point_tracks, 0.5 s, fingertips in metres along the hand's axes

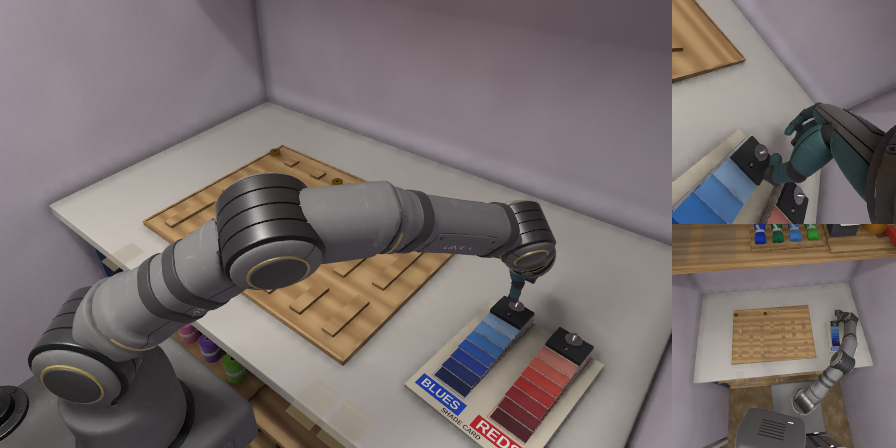R 290 100 773, 7 79 61, 64 -50 58, 20, tips 14 17 91, 14 62 92, 5 37 62. Base. Camera 651, -4 -79 -62
0: (535.6, 227.3, 0.700)
1: (516.0, 295.1, 0.762)
2: (527.1, 280.2, 0.785)
3 thumb: (0.014, 0.017, 0.091)
4 index: (0.014, 0.062, 0.092)
5 middle: (0.005, 0.037, 0.062)
base: (0.000, 0.000, 0.000)

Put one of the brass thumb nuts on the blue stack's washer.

0: (535.5, 227.4, 0.700)
1: (510.4, 302.8, 0.751)
2: (532.1, 273.4, 0.796)
3 thumb: (0.013, -0.009, 0.104)
4 index: (0.013, 0.089, 0.104)
